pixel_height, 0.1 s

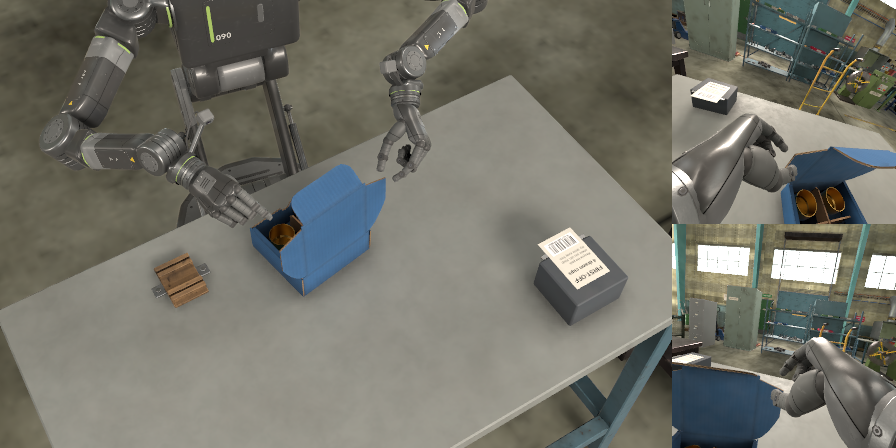R -154 1373 1013, 75 65 -16, 35 -58 -74, 13, tips 15 27 124, 15 66 125, 7 43 74, -10 40 66, -22 39 60. L 90 1428 1154, -54 56 -63, -76 1 65, 12, tips 15 -28 124, 15 -66 125, 6 -44 75, -10 -40 66, -21 -39 59. Base. Camera 1634, -1 81 58, 100 1 0

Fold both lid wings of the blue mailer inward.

R259218256520498499500t500500500i500499500m499500500r500500500l500500500 L389170206t500500500i500500500m500500500r499500500l500501500 B500500500
